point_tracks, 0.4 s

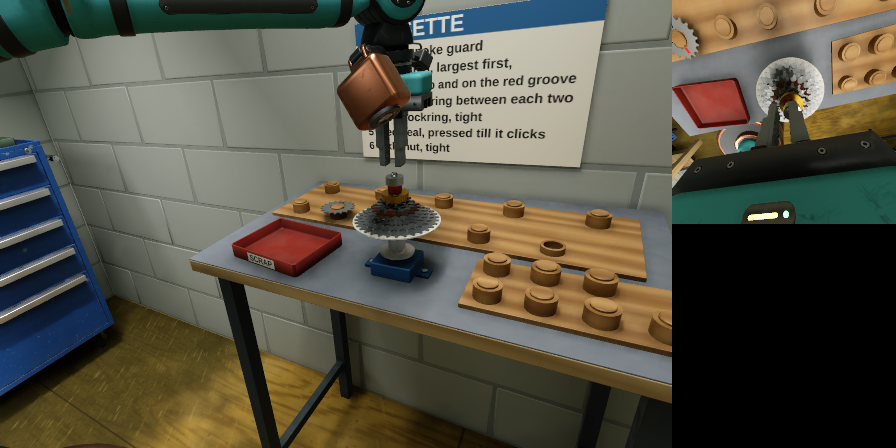R 87 -103 599, 10 91 41, 86 13 -50, 14. Base. Camera 351, -10 -91 -41
0: (388.4, 74.1, 0.550)
1: (381.3, 156.1, 0.608)
2: (401.9, 157.1, 0.591)
base: (0.000, 0.000, 0.000)

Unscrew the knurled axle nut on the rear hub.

0: (388.2, 74.3, 0.550)
1: (381.8, 159.0, 0.593)
2: (400.5, 154.7, 0.605)
